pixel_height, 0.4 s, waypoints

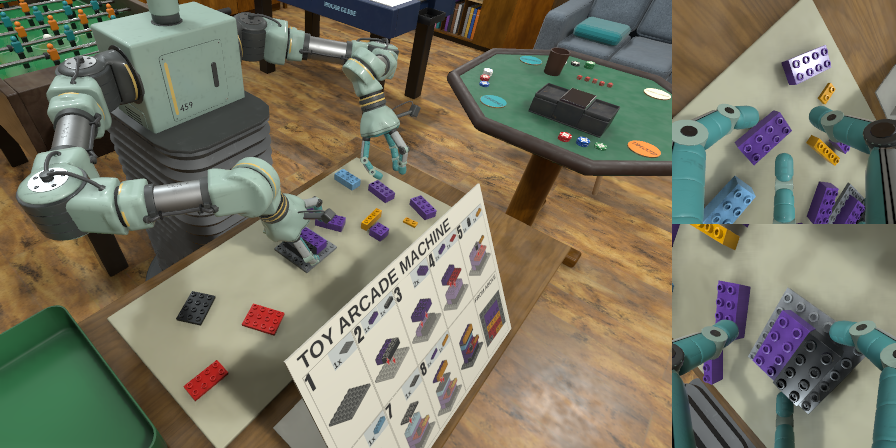R -35 610 593, 35 85 39, -55 52 -65, 87, tips 0 -51 146, 44 26 146, -45 27 147. L 162 574 796, 35 84 -42, 53 -55 -65, 50, tips 0 33 147, 29 -17 146, -28 -16 146. Base. Camera 656, 3 69 72, 100 -5 0

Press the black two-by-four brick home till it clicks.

R305232058496500506501t500500500i501500500m500499500 L391168081500500500501t500500500i501499500m500500500 B500500500
